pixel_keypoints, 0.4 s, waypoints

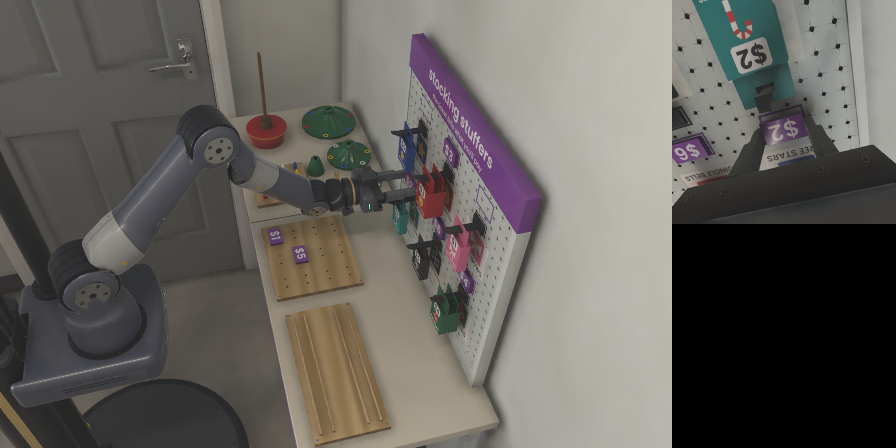R 165 -97 1439, 97 -17 17, -24 -68 69, 55. Base. Camera 1177, 0 -71 -71

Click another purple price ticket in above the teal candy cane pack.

R525448500578450503569424498 B500500500
